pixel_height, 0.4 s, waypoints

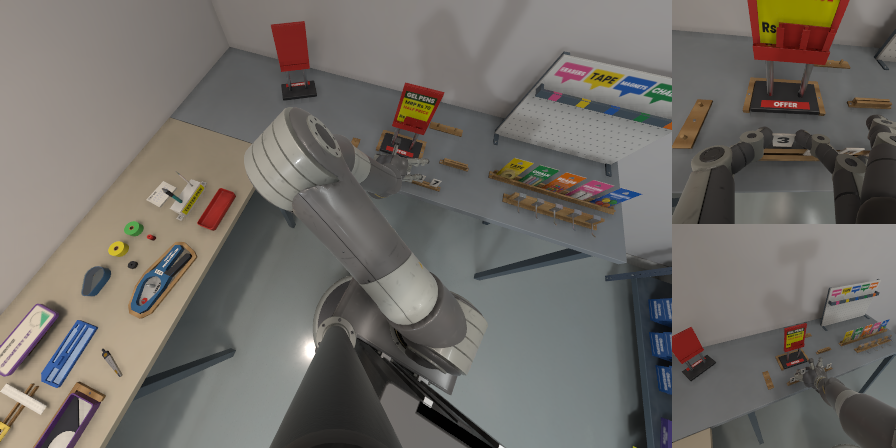R 225 719 542, 33 61 72, 92 -4 -39, 28, tips 0 -27 176, 30 111 168, 0 25 178, -30 111 167. Base. Camera 816, 0 93 36, 100 0 0

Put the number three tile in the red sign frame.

R402136173507502481485t500504499i500495503m500493498r500495503 B500500500
